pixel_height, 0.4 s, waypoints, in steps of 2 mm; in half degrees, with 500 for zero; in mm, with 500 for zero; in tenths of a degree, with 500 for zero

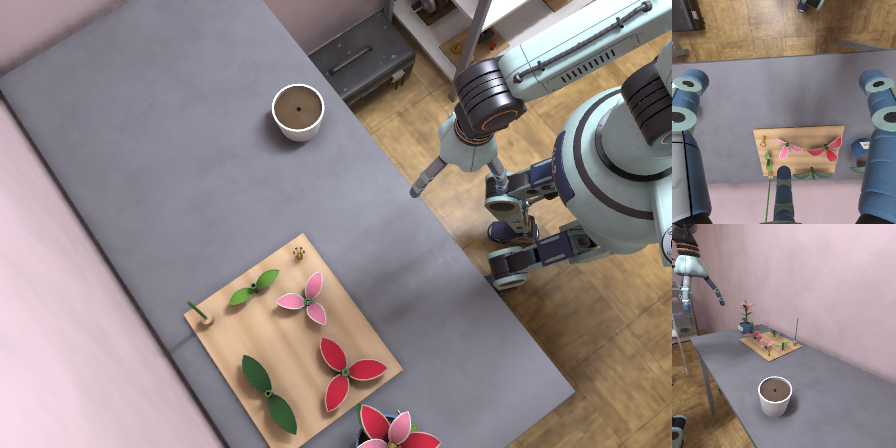R 195 1062 418, 0 100 0, 4 0 -100, 142, tips 0 -82 147, 71 41 147, -71 41 147. Base. Camera 2160, 0 96 29, 100 0 0

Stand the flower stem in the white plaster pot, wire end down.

R455166549500500500500 B583491636
